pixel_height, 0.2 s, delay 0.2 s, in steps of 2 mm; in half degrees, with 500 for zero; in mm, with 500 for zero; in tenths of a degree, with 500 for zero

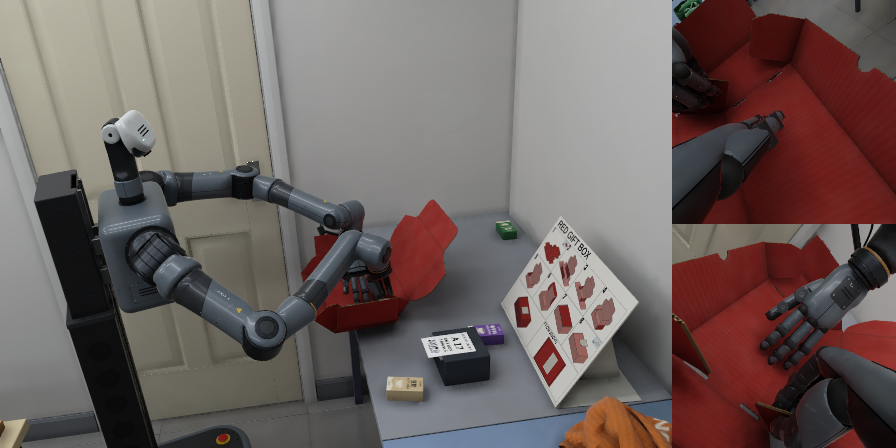R 50 927 1409, 21 97 -14, -11 17 98, 0, tips 15 36 123, 24 51 124, 6 52 124, -13 51 121. L -26 960 1586, -8 94 34, -25 -35 90, 28, tips 58 -103 74, 33 -142 97, 6 -153 102, -22 -144 97. Base. Camera 1770, -4 43 90, 100 8 0

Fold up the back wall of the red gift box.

R375311412499501502500t505518494i499493497m500498499r500498499 L353282408508499504492t500500500i500499500m499517515r500501501 B500500500
